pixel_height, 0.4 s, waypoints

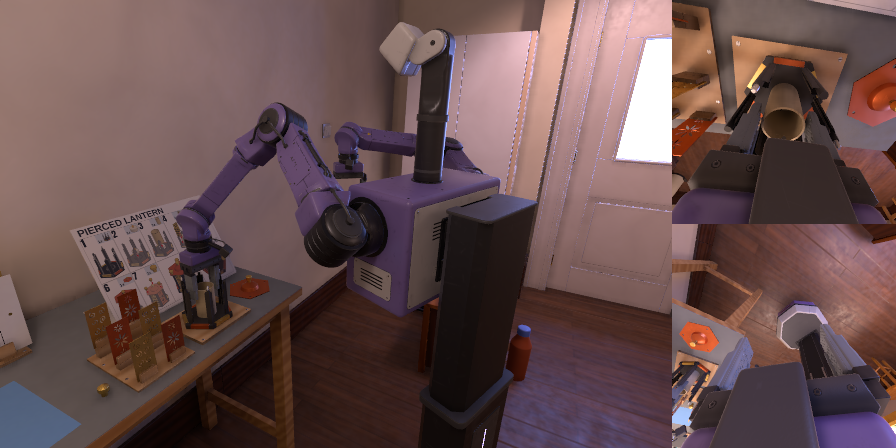R 43 340 1242, 0 100 0, 98 0 20, 94. L -359 513 905, -1 100 0, 54 0 84, 60. Base. Camera 607, 0 33 94, 100 -1 0

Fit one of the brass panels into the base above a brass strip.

R347197267 L198274143500492500501 B500500500
